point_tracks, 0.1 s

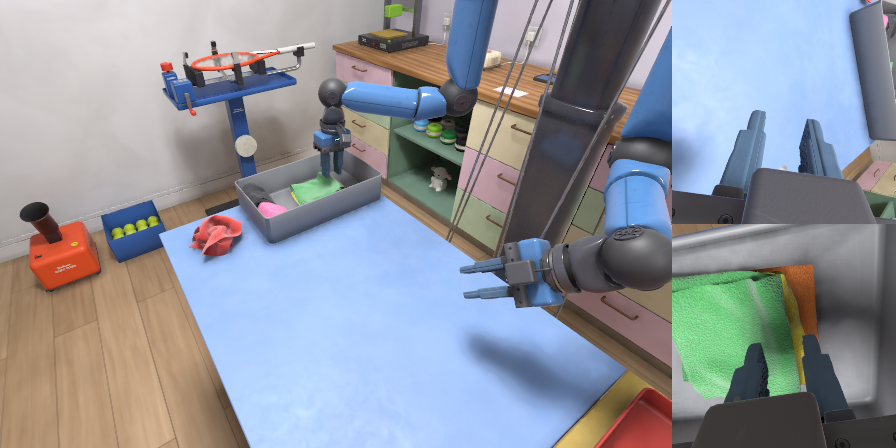R -12 -155 1072, -2 80 59, 83 -32 46, 30. L 227 97 612, -65 24 72, -8 -96 26, 30. Base. Camera 607, -3 -79 -62
0: (331.3, 130.8, 1.001)
1: (323.5, 172.1, 1.061)
2: (337.8, 167.7, 1.084)
10: (548.1, 270.2, 0.525)
11: (468.7, 266.1, 0.618)
12: (473.8, 296.3, 0.605)
base: (0.000, 0.000, 0.000)

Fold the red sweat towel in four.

0: (330.7, 126.9, 0.995)
1: (323.7, 168.7, 1.055)
2: (338.1, 164.1, 1.078)
10: (548.2, 270.2, 0.525)
11: (468.8, 266.1, 0.618)
12: (473.9, 296.3, 0.605)
